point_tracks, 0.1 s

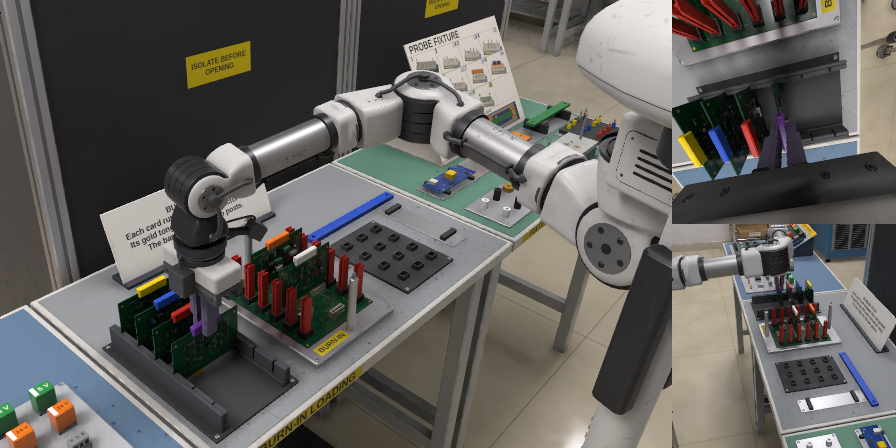R -187 142 978, -6 84 54, 76 39 -53, 8. Base. Camera 737, 5 -85 -52
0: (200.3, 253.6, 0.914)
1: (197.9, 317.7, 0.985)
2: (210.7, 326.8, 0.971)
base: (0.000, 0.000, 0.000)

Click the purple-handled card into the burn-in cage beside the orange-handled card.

0: (199.8, 247.3, 0.909)
1: (199.3, 313.6, 0.978)
2: (208.5, 320.0, 0.967)
